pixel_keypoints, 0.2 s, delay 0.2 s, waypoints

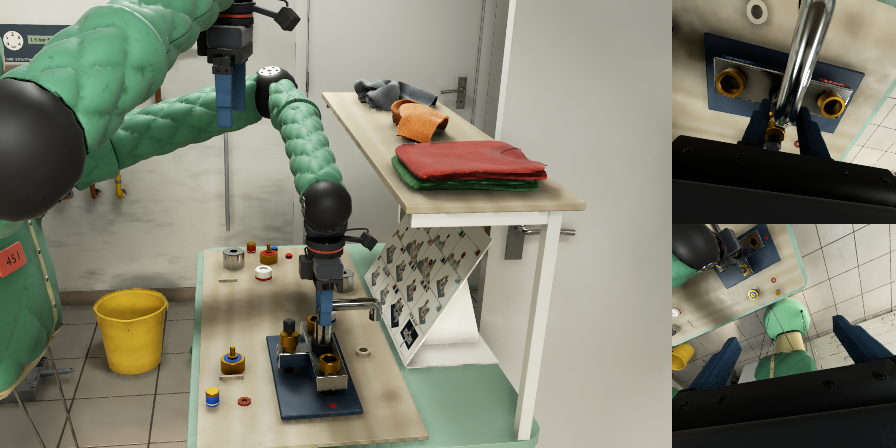R -151 -165 1063, -3 94 34, -3 34 -94, 110. L -23 164 1338, -3 94 35, 18 35 -92, 31. Camera 1593, 3 -94 -35

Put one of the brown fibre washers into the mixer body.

R394202500403316500388343500 L488524495489625494484607495
